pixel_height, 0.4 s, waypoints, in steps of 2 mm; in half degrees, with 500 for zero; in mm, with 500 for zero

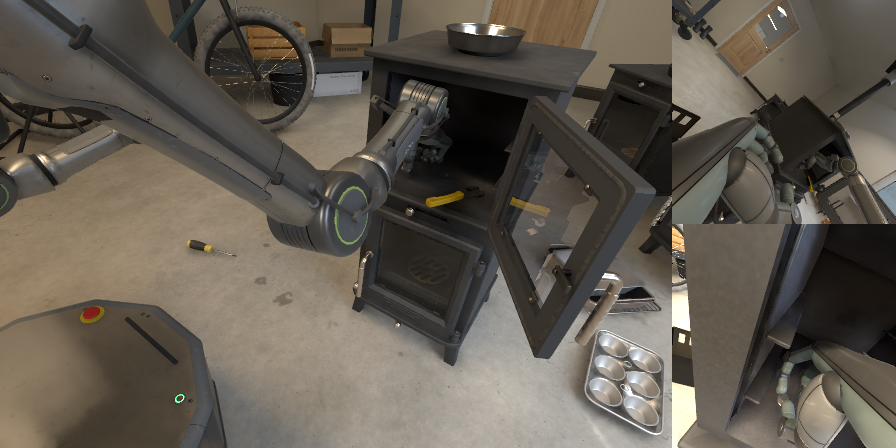R 190 410 796, -12 98 19, 60 -8 79, 0, tips 14 43 128, 31 64 129, 8 54 82, -11 49 74, -26 49 66. L -219 319 808, 81 0 -59, -59 -1 -81, 19, tips 20 -30 128, 20 -82 130, 7 -51 88, -12 -48 78, -26 -47 71. Camera 921, 2 59 81, 100 -3 0

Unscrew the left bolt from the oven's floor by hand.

R408167255500500500506t499494500i499507500m500500500r500500500l500500500 L236124301500500500501t500500500i500500500m500500500r500500499l500500499
